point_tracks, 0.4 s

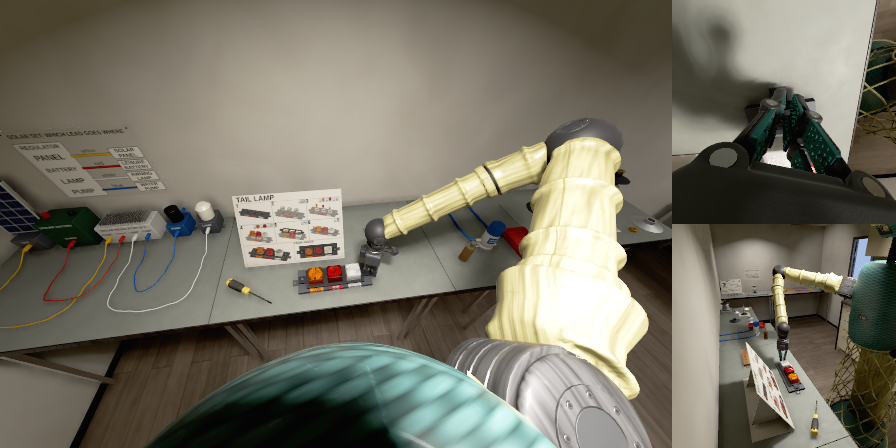R 136 182 885, 0 68 73, -28 70 -66, 9. Base. Head -22 46. Camera 807, 0 -69 -72
0: (373.1, 251.2, 0.797)
1: (370.1, 266.1, 0.894)
2: (368.8, 272.3, 0.875)
base: (0.000, 0.000, 0.000)
head: (-0.383, 0.804)

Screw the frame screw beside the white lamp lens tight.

0: (370.9, 253.6, 0.792)
1: (370.1, 270.2, 0.883)
2: (364.5, 272.9, 0.875)
